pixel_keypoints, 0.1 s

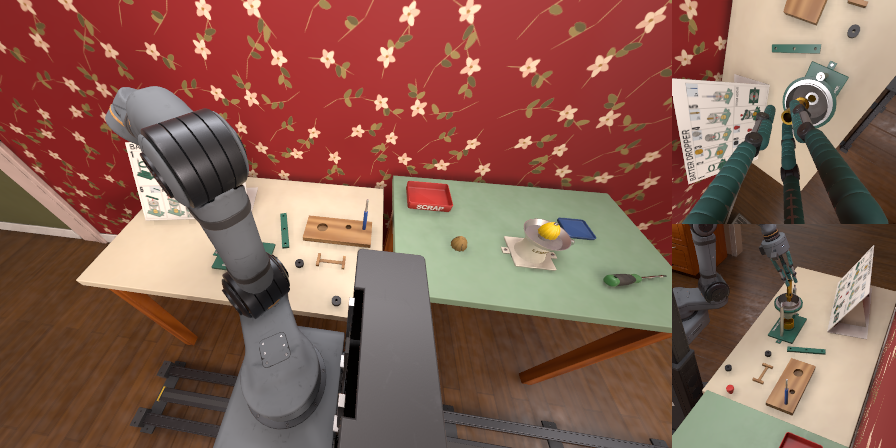R -317 -83 702, 2 31 95, 84 52 -19, 27. Base. Camera 755, 0 -67 -74

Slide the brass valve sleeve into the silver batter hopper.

R369447553383470542393479547
